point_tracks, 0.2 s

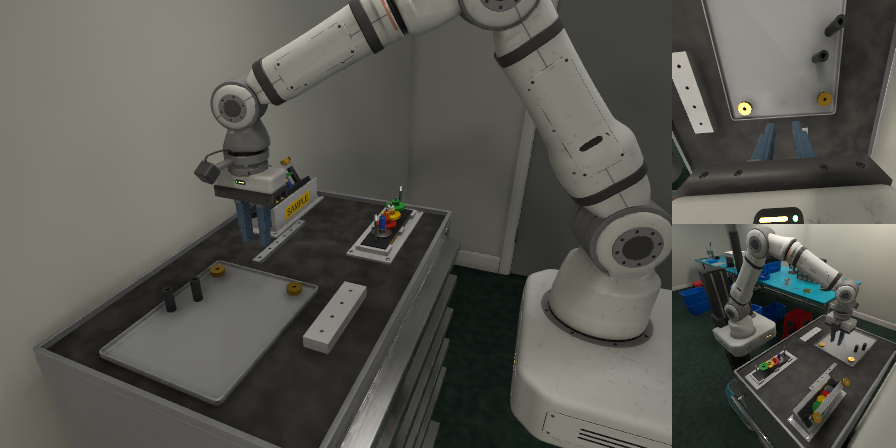R -135 20 769, 3 89 46, -91 -17 38, 24. Base. Camera 457, -2 -89 -46
0: (247.4, 167.8, 0.714)
1: (266.6, 237.1, 0.761)
2: (244.6, 232.4, 0.778)
base: (0.000, 0.000, 0.000)

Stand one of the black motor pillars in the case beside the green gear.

0: (215.4, 179.9, 0.695)
1: (236.7, 250.3, 0.742)
2: (214.8, 245.1, 0.758)
